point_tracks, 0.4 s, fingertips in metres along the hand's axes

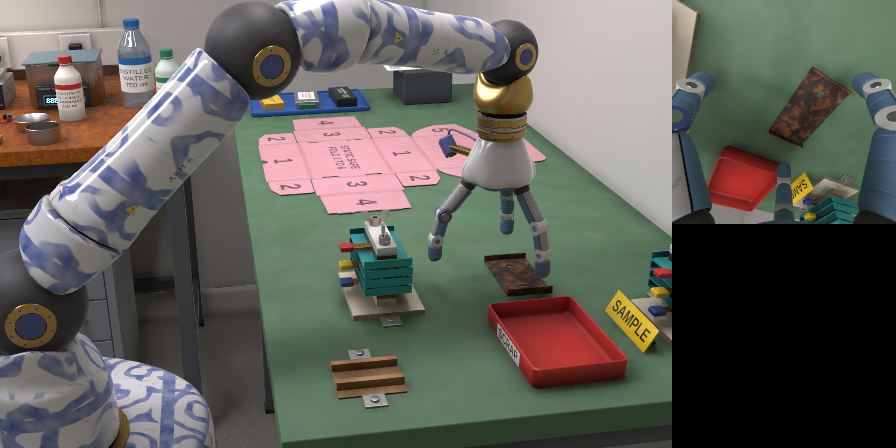R 204 30 1130, 1 92 38, 99 -7 12, 138, tips 0 -77 146, 67 39 147, -67 39 146. Base. Camera 1362, -2 -92 -38
0: (498.6, 157.1, 1.084)
1: (433.2, 250.4, 1.120)
2: (552.4, 241.6, 1.140)
3 thumb: (0.000, -0.077, 0.146)
4 index: (0.067, 0.039, 0.147)
5 middle: (-0.067, 0.039, 0.146)
base: (0.000, 0.000, 0.000)

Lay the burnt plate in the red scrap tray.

0: (497.6, 158.7, 1.084)
1: (432.3, 251.9, 1.121)
2: (551.9, 243.0, 1.140)
